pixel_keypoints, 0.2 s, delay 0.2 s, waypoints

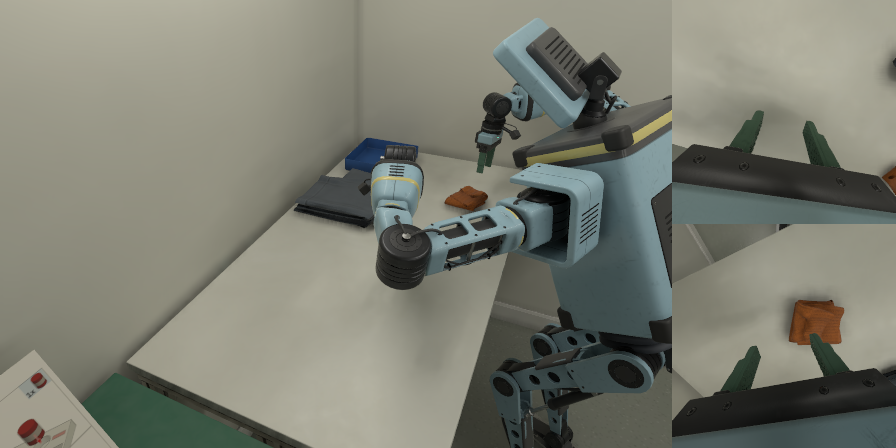R 506 -197 1597, -5 88 47, -58 36 -73, 70. L 155 24 1220, 2 84 55, 26 -53 80, 56. Base. Camera 839, -2 -84 -55

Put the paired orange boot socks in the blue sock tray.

R649361494648403499640418500 L561452500560500500556524500 B500500500
